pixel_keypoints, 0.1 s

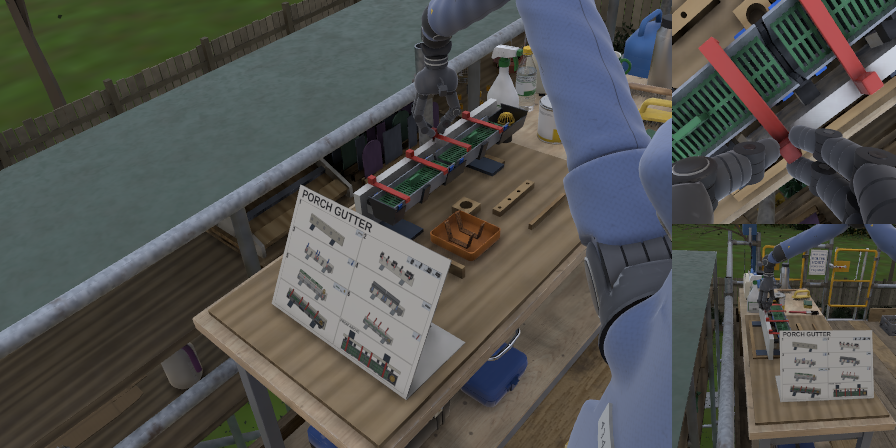R 272 -264 1694, 9 80 60, -99 10 1, 6, tips 0 -15 176, 15 14 177, -15 14 178. Base. Camera 1050, -13 -78 -61

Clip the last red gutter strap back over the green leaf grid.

R598298503601358503594358503t500518492i500486494m500484494 B500500500
